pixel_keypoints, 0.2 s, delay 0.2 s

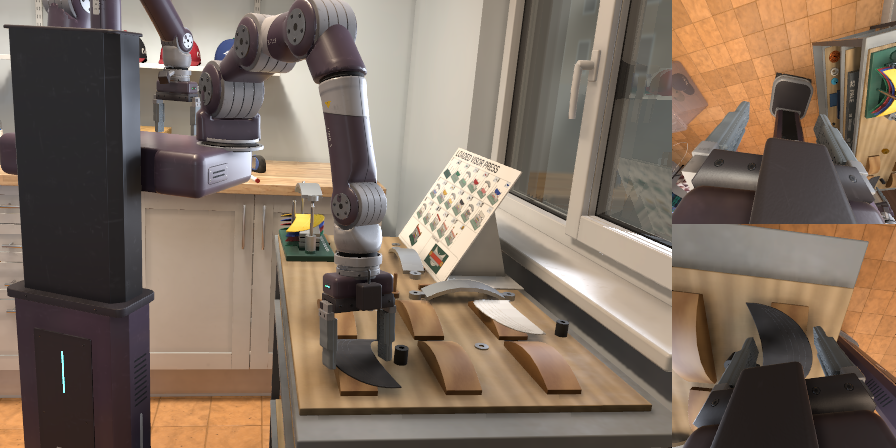R 32 194 912, 0 99 11, -91 4 -41, 81. L -415 -248 1607, -6 97 24, 95 13 -27, 94. Base. Camera 455, 6 -97 -24

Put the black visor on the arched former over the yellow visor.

R521578500550690500489703500 L341287500 B500500500
